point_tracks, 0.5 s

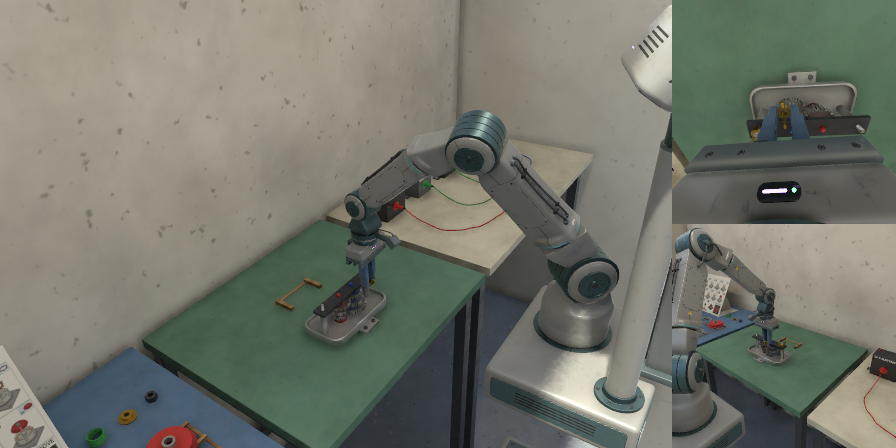R 81 142 1447, 8 86 50, -59 45 -68, 17. Base. Camera 970, -7 -86 -50
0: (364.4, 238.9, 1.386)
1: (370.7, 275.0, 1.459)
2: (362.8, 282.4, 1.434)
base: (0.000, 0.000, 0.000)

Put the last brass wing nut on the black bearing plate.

0: (324.2, 244.8, 1.339)
1: (330.7, 283.6, 1.406)
2: (325.9, 287.8, 1.392)
